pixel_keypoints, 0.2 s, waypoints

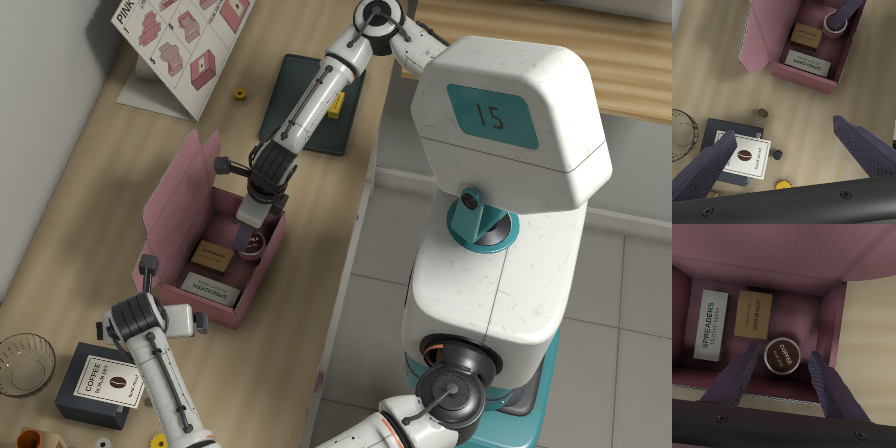R -169 11 1764, -26 44 86, 37 -78 51, 67. L -289 176 1510, -6 18 98, 99 -9 8, 128. Base. Camera 2399, 2 -53 -85

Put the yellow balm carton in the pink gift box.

R447385509423442515454410507 L316650500372650500279664500 B499500500
